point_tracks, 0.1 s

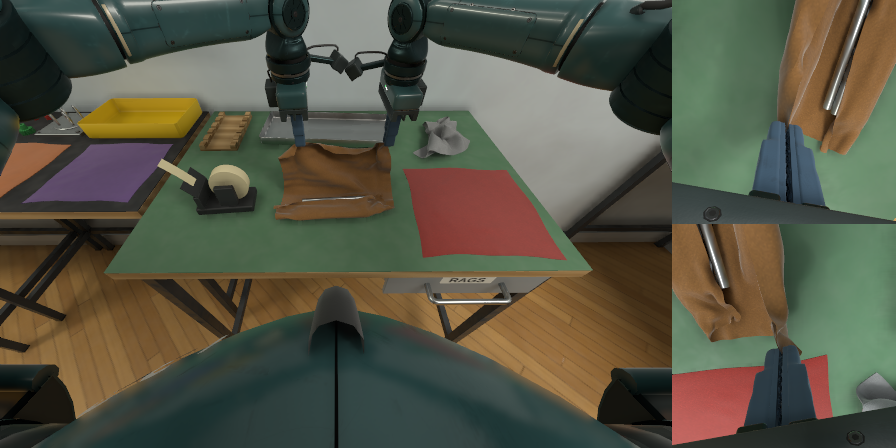R 114 -183 518, 0 58 81, -11 -81 58, 1. L -75 -177 500, 0 57 82, 9 82 -57, 1. Base. Head 0 50. Camera 1227, 0 -64 -77
0: (400.5, 78.2, 0.421)
1: (389.3, 140.8, 0.512)
2: (387.0, 134.9, 0.524)
10: (290.0, 75.8, 0.402)
11: (299.0, 141.0, 0.494)
12: (298.9, 134.7, 0.507)
base: (0.000, 0.000, 0.000)
head: (0.001, 0.872)

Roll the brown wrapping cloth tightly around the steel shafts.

0: (402.9, 76.6, 0.404)
1: (391.4, 143.2, 0.491)
2: (389.0, 137.7, 0.504)
10: (287.6, 74.8, 0.385)
11: (296.8, 144.1, 0.473)
12: (296.8, 138.3, 0.486)
head: (0.003, 0.872)
